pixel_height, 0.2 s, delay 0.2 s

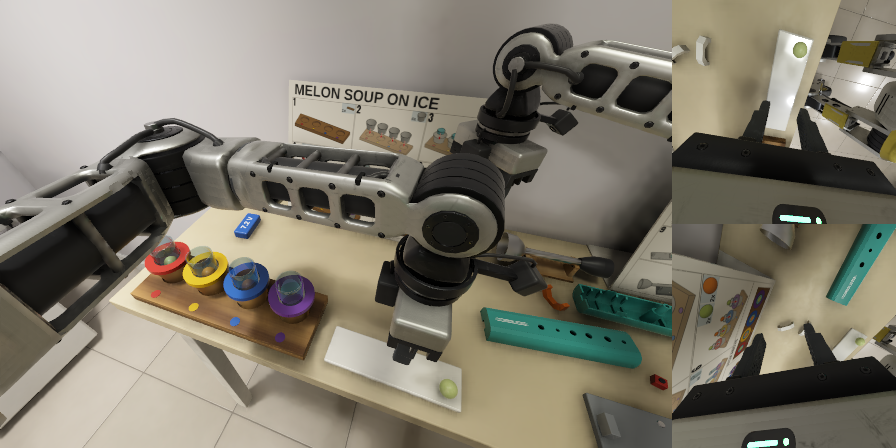R 222 272 348, 1 100 0, 35 0 -94, 54. L 88 330 156, 0 100 0, -33 0 -94, 39. Base. Head 10 42. Camera 435, 0 67 74, 100 0 0

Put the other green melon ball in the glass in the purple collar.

R469204164 L460366089500500499500 B500500500
